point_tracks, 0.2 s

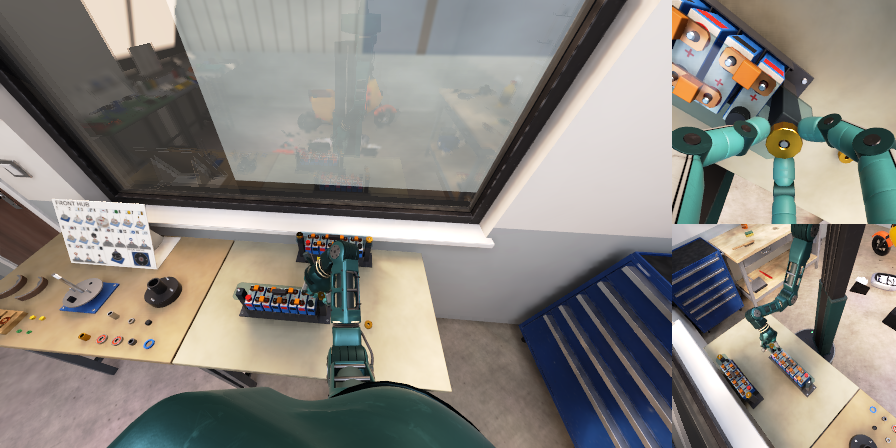R -48 243 773, 0 70 72, 100 -3 3, 27, tips 0 -22 152, 19 11 152, -19 11 152. Base. Head 34 46. Camera 1730, 0 -70 -72
0: (319.2, 275.1, 0.687)
1: (314.1, 293.8, 0.772)
2: (327.8, 293.3, 0.773)
3: (0.000, -0.022, 0.152)
4: (0.019, 0.011, 0.152)
5: (-0.019, 0.011, 0.152)
base: (0.000, 0.000, 0.000)
head: (0.599, 0.801)

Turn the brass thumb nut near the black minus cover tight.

0: (319.3, 275.2, 0.687)
1: (316.6, 293.2, 0.774)
2: (325.4, 294.1, 0.771)
3: (0.000, -0.020, 0.153)
4: (0.016, 0.009, 0.152)
5: (-0.017, 0.010, 0.152)
